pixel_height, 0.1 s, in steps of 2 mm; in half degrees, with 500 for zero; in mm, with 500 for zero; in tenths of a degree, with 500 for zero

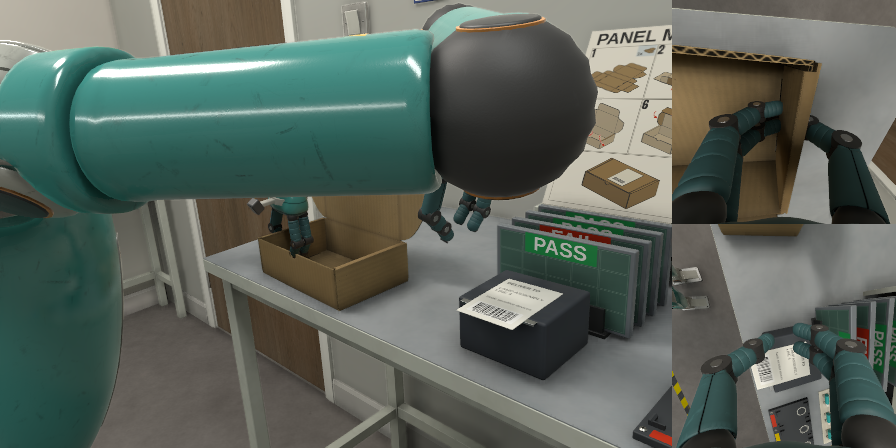R 133 228 668, 5 94 32, 80 -23 55, 20, tips 0 -19 145, 12 18 147, -12 18 147. L -123 367 989, -9 99 11, -64 -14 75, 3, tips 0 12 144, 12 -8 143, -12 -9 143. Base. Camera 1192, -3 31 95, 100 9 0

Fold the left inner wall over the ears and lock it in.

R498228480487497488501t500500500i500500500m500501500 L288253411500500500497t500475486i500515493m500514494 B500500500
